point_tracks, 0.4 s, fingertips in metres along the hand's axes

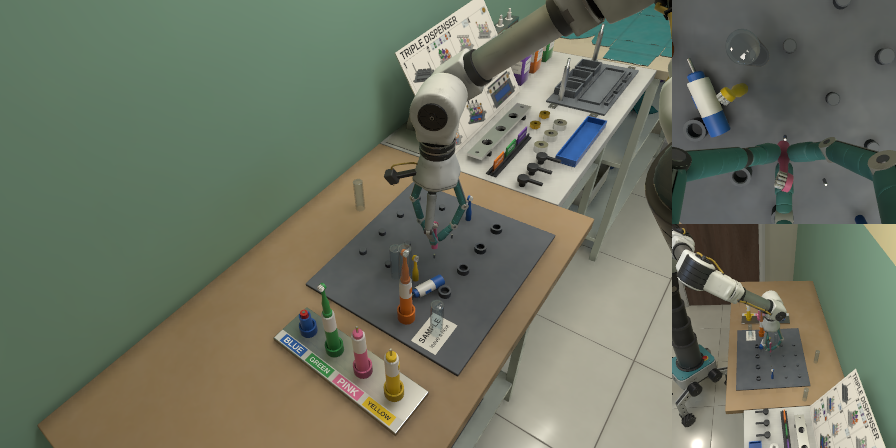R 196 26 967, 12 73 67, 35 -66 66, 5, tips 0 -10 197, 8 5 197, -7 4 198. Base. Camera 1610, -11 -73 -67
0: (435.1, 189.1, 0.887)
1: (432.6, 240.7, 0.959)
2: (435.4, 232.0, 0.976)
3 thumb: (0.000, -0.010, 0.197)
4 index: (0.008, 0.005, 0.197)
5 middle: (-0.007, 0.004, 0.198)
base: (0.000, 0.000, 0.000)

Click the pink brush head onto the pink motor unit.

0: (447.9, 171.8, 0.784)
1: (442.0, 232.7, 0.854)
2: (449.4, 219.8, 0.876)
3 thumb: (0.000, 0.008, 0.190)
4 index: (-0.016, -0.009, 0.185)
5 middle: (0.015, -0.009, 0.187)
